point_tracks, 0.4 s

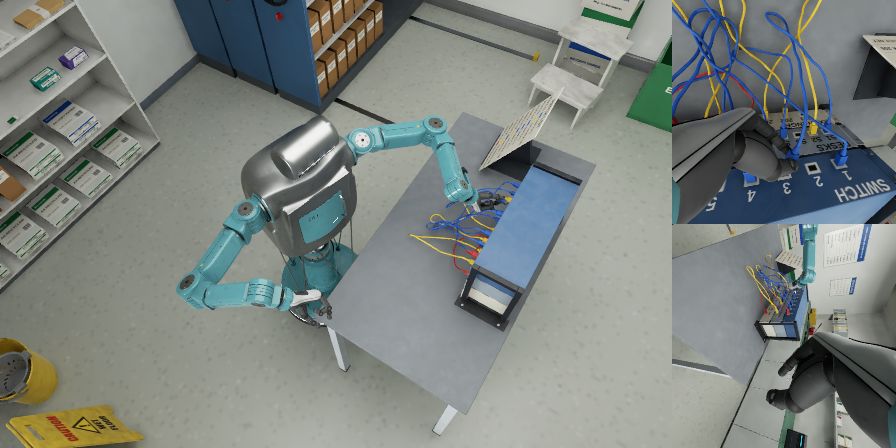R -39 284 1401, 47 81 35, 78 -57 26, 14, tips 15 26 124, 15 68 126, 6 44 74. L 614 -89 1770, 99 -10 9, 1 -60 -80, 1, tips 15 -36 125, 17 -59 126, 6 -45 63. Base. Camera 2526, -9 -52 -85
0: (301.8, 288.1, 1.359)
1: (317.3, 322.5, 1.396)
2: (326.4, 315.3, 1.405)
3: (0.015, 0.026, 0.124)
4: (0.015, 0.068, 0.126)
5: (0.006, 0.044, 0.074)
10: (467.9, 202.2, 1.760)
11: (499.7, 197.4, 1.762)
12: (498.1, 201.0, 1.778)
13: (0.015, -0.036, 0.125)
14: (0.017, -0.059, 0.126)
15: (0.006, -0.045, 0.063)
base: (0.000, 0.000, 0.000)

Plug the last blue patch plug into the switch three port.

3: (0.016, 0.027, 0.124)
4: (0.015, 0.067, 0.125)
10: (470.1, 203.9, 1.758)
11: (501.9, 198.8, 1.759)
12: (500.5, 202.3, 1.775)
13: (0.017, -0.050, 0.120)
14: (0.019, -0.043, 0.121)
